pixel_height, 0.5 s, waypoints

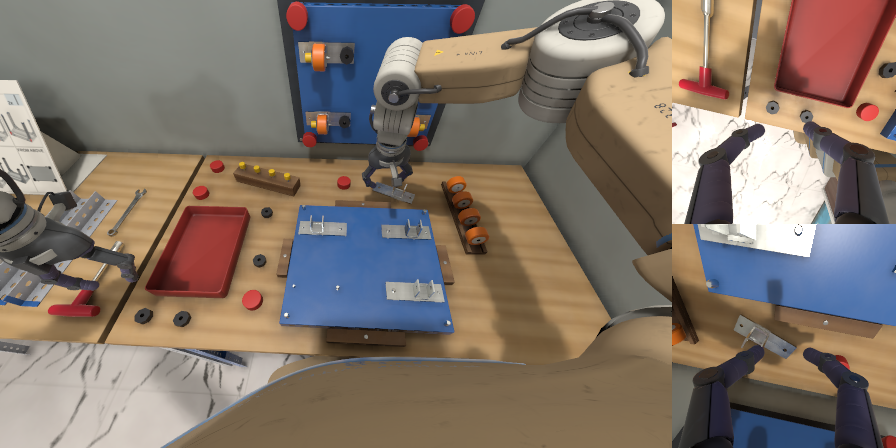R 132 464 466, 11 97 24, -99 13 -5, 45, tips 0 -31 146, 0 30 147. L -390 398 164, 0 100 0, 97 0 25, 45, tips 0 31 146, 0 -30 146. Base. Camera 552, 0 81 58, 100 0 0

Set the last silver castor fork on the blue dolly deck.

R401176079507557513501i500500500 L109279154500500500501t500501500i500500500
